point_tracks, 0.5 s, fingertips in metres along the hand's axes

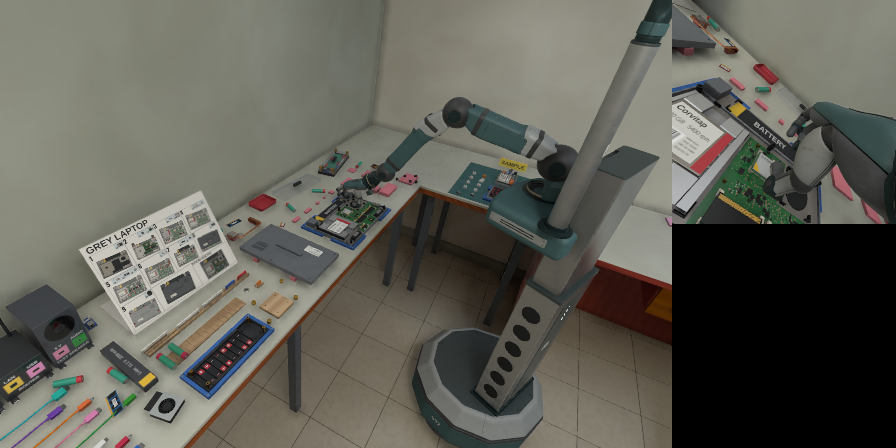R 48 -92 1620, -22 76 62, -83 -48 30, 29, tips 16 16 107, 16 78 108, 6 44 74. Base. Camera 1737, 5 -81 -58
0: (353.0, 178.4, 1.546)
1: (351.0, 204.2, 1.612)
2: (341.5, 199.0, 1.627)
3 thumb: (0.016, 0.016, 0.107)
4 index: (0.016, 0.078, 0.108)
5 middle: (0.006, 0.044, 0.074)
base: (0.000, 0.000, 0.000)

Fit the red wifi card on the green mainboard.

0: (353.5, 173.5, 1.533)
1: (351.5, 199.7, 1.599)
2: (341.9, 194.4, 1.614)
4 index: (0.016, 0.078, 0.107)
